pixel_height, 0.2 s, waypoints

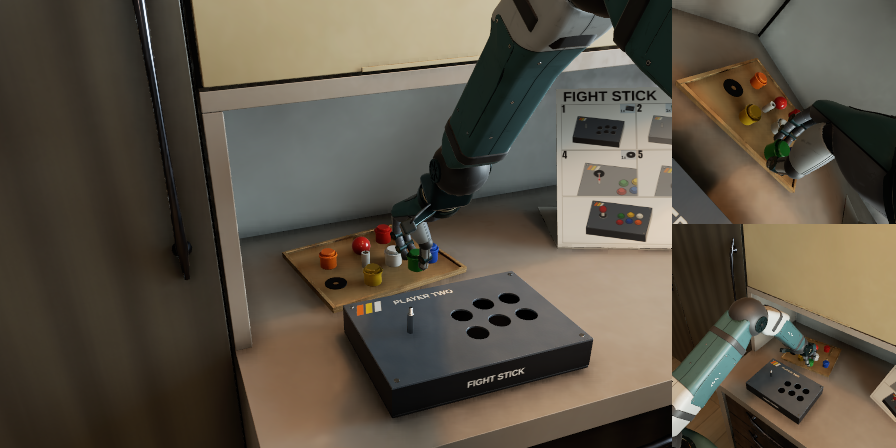R 111 461 855, 11 98 14, -45 -8 89, 25, tips 15 26 124, 24 64 125, 7 67 125. Camera 519, -2 42 91, 100 4 0

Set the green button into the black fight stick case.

R424256077505501503485t501506499i499498500m499496499
